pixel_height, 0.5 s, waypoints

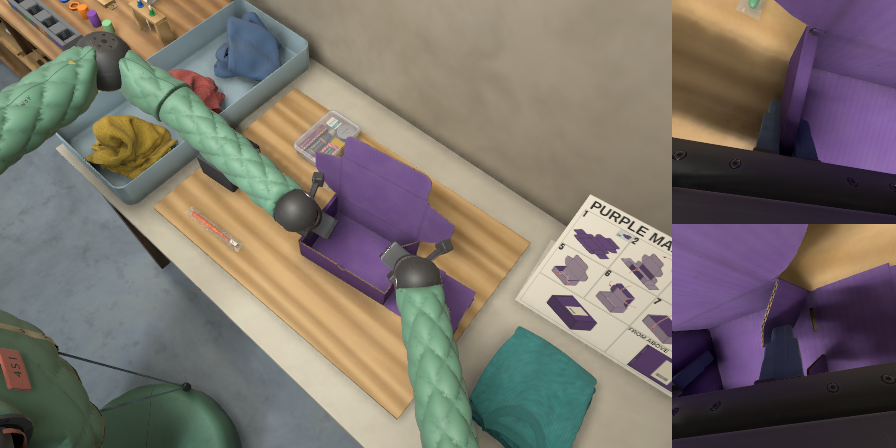R 131 1037 480, -3 80 59, 75 41 -52, 0. L -46 1068 587, 23 91 36, 83 1 -55, 9. Base. Camera 1108, -1 88 48, 100 1 0

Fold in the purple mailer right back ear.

R395245073495500493500 L323222035503500499491 B500500499
